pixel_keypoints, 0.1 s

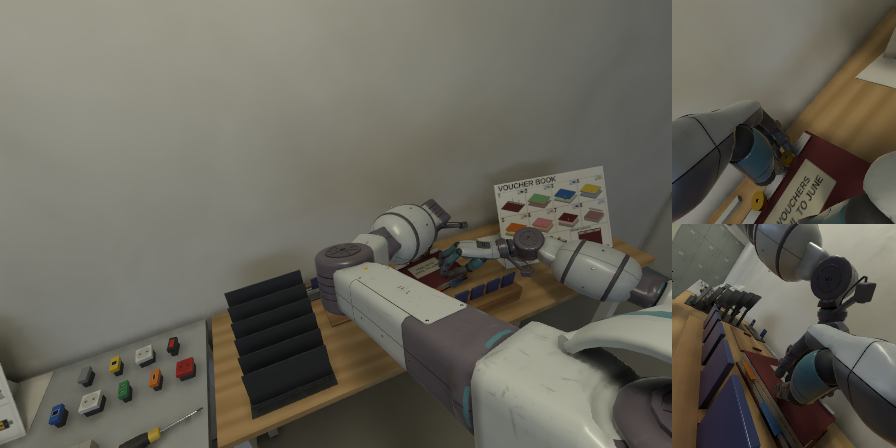R 377 158 1065, -48 65 59, -85 -51 -12, 6, tips 22 45 153, 33 71 155, 9 72 154. L 329 97 1167, 8 83 55, -2 55 -83, 0, tips 7 -53 147, 34 -74 155, 9 -68 153. Base. Camera 822, -10 -83 -55

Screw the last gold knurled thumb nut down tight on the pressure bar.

R635539504615576505604566503t498481502i500505500m500505500 L590497502589540501588536501t514495500i498508496m499500498 B500500500
